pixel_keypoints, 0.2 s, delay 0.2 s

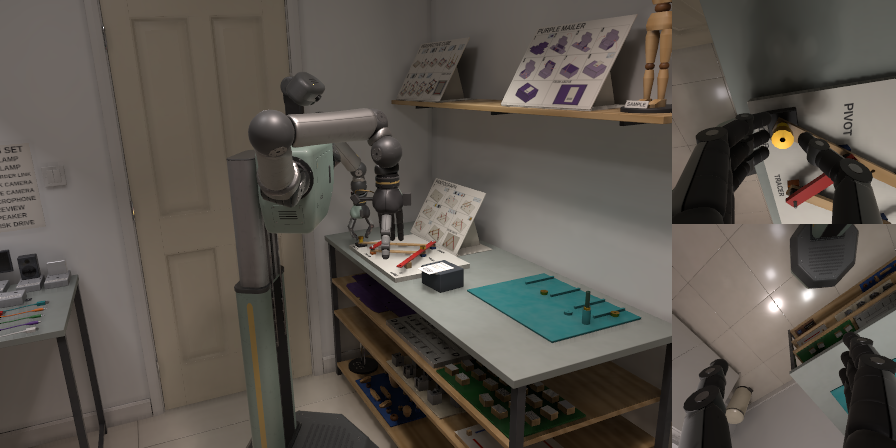R 136 49 1377, 5 96 26, 21 -27 94, 126, tips 0 -75 145, 23 74 147, 0 74 147, -23 74 147. L 116 52 2497, 6 96 26, 99 -9 10, 32, tips 0 26 145, 23 -23 146, 0 -24 147, -23 -24 146. Base. Camera 800, -5 -96 -27

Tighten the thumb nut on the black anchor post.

R550459500 L523478500526514505521517495t500495500i500503500m500505500r500504500 B500500500
